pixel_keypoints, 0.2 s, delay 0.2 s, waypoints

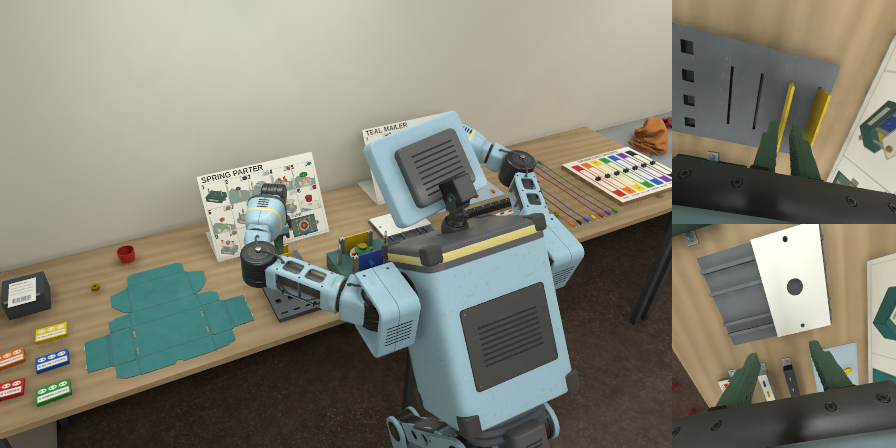R 313 -136 1939, 2 82 58, -40 -53 75, 60. L -188 80 1793, 1 82 57, -41 -52 75, 15. Base. Camera 2002, -1 -81 -58

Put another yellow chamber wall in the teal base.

R589397500 L441493503441534503444542503
